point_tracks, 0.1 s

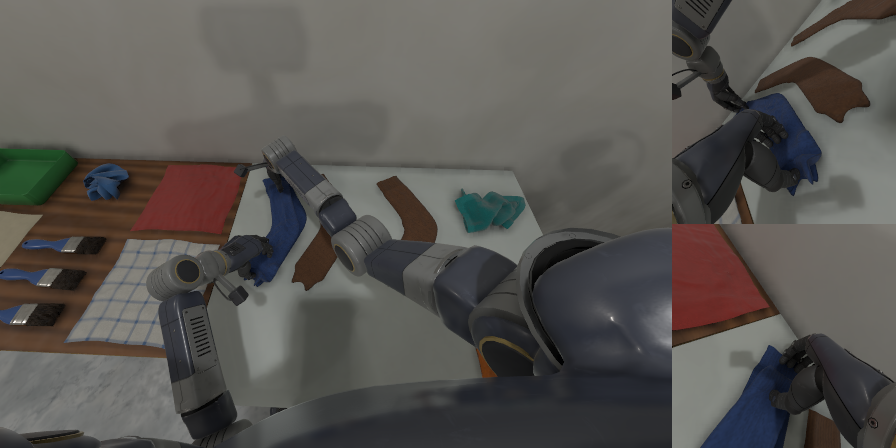R -193 -135 821, 0 55 84, -42 -76 50, 45, tips 15 18 124, 21 76 125, 4 79 125, -13 76 122, -28 78 109. L -201 105 661, 6 45 89, -48 79 -37, 50, tips 15 -14 124, 21 -79 125, 4 -79 125, -13 -80 122, -28 -81 109. Base. Head -17 57. Camera 1432, 0 -54 -84
0: (268.0, 153.6, 0.721)
1: (279.3, 188.8, 0.805)
2: (273.4, 175.5, 0.838)
3: (0.015, 0.018, 0.124)
4: (0.021, 0.076, 0.125)
5: (0.004, 0.079, 0.125)
6: (-0.013, 0.076, 0.122)
7: (-0.028, 0.078, 0.109)
10: (241.3, 245.9, 0.554)
11: (250.8, 274.3, 0.648)
12: (266.7, 251.7, 0.674)
13: (0.015, -0.014, 0.124)
14: (0.021, -0.079, 0.125)
15: (0.004, -0.079, 0.125)
16: (-0.013, -0.080, 0.122)
17: (-0.028, -0.081, 0.109)
base: (0.000, 0.000, 0.000)
head: (-0.298, 0.994)

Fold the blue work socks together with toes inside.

0: (268.2, 154.3, 0.725)
1: (279.2, 188.5, 0.811)
2: (273.8, 176.4, 0.840)
3: (0.015, 0.021, 0.124)
4: (0.021, 0.073, 0.125)
5: (0.004, 0.075, 0.125)
6: (-0.013, 0.073, 0.122)
7: (-0.028, 0.076, 0.109)
10: (241.4, 245.8, 0.555)
11: (250.8, 274.3, 0.648)
12: (266.9, 251.5, 0.675)
13: (0.016, -0.013, 0.124)
